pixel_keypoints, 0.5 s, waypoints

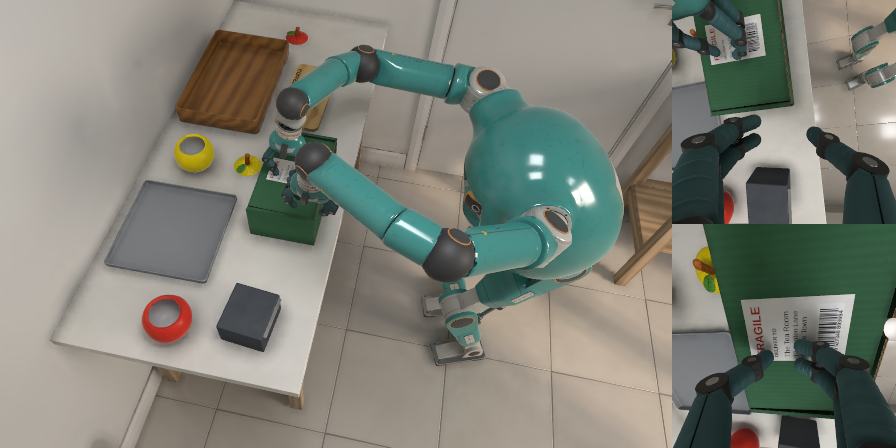R -135 -132 1362, -16 58 80, 97 25 1, 22, tips 0 -20 146, 12 19 147, -12 19 147. L -61 -42 1205, -8 32 94, 91 41 -6, 50, tips 0 34 145, 12 -33 147, -12 -33 147. Base. Camera 1968, 3 -56 -82

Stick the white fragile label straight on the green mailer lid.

R453377490441418495460425496t500500500i500500500m500500500 L475441500487481500458461500t500500500i500500500m500500500
